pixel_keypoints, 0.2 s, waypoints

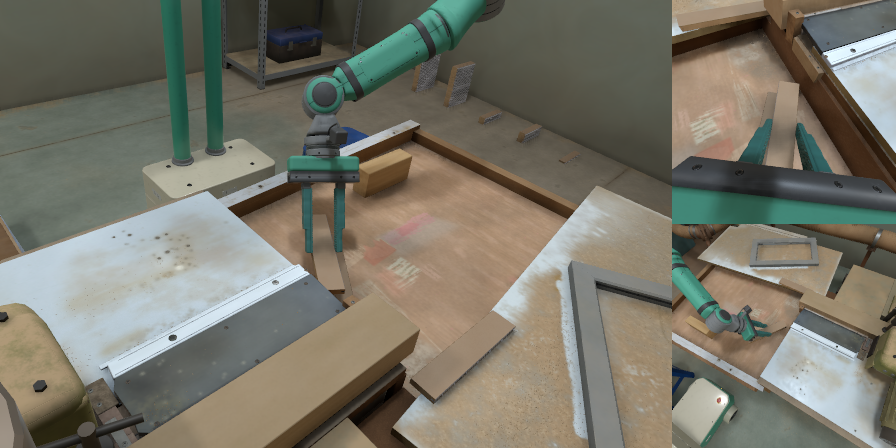R -23 41 953, 1 100 4, -98 2 -21, 44. Camera 681, 12 -79 -60

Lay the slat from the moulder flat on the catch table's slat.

R496444514509538512482538515
